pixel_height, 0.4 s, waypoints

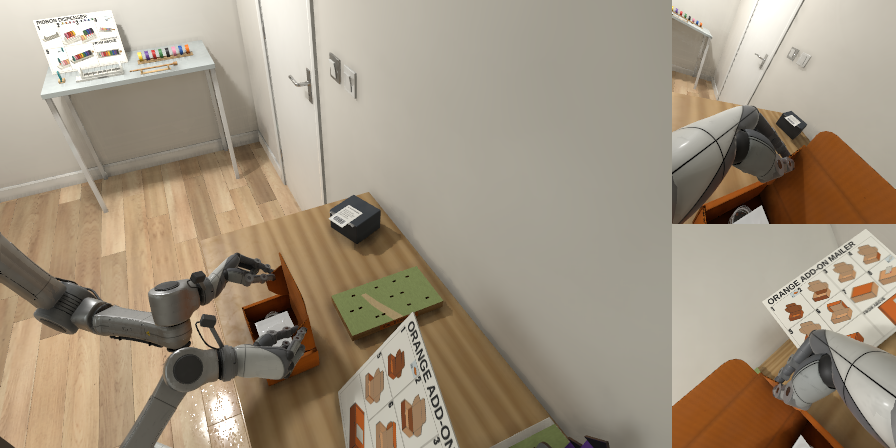R -108 754 517, 46 38 80, 87 0 -50, 0, tips 17 41 134, 21 56 136, 7 48 68, -11 47 60. L -189 753 682, 92 38 8, 8 0 -100, 0, tips 17 -44 134, 17 -60 135, 7 -49 68, -12 -47 60. Base. Camera 908, -3 66 75, 100 4 0

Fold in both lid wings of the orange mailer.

R293329152500507499500t499504498i498494498m500500503r500499503 L267279152500519500500t501497499i501506498m500501503r501501503 B500500500
